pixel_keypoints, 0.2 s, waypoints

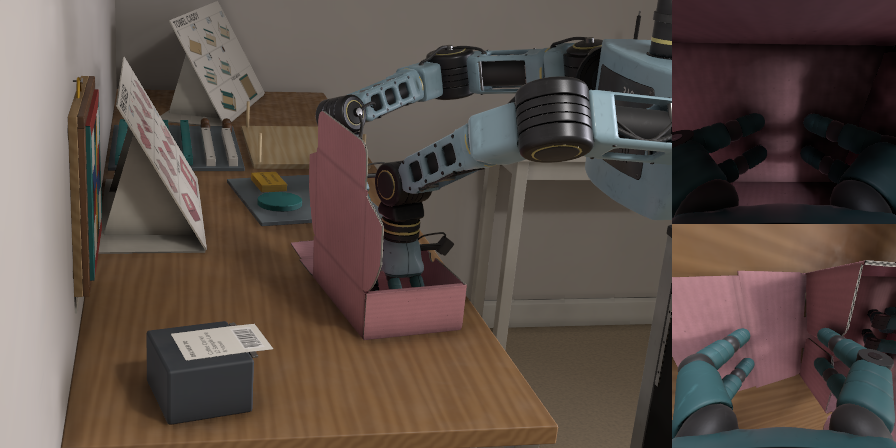R 26 30 1746, 8 100 -1, 33 -4 -94, 69, tips 19 -43 130, 19 42 129, -19 43 129, -19 -43 129. L 90 144 1578, -6 94 34, 33 34 -88, 33, tips 19 25 109, 19 -25 109, -19 -25 109, -19 25 109. Base. Camera 661, 6 -94 -34

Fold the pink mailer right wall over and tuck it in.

R505418507502520506518518509t500501498i500498496m500498496r500502496 L561536502562653500548630503t500502502i500499502m500498502r500501501 B500500500
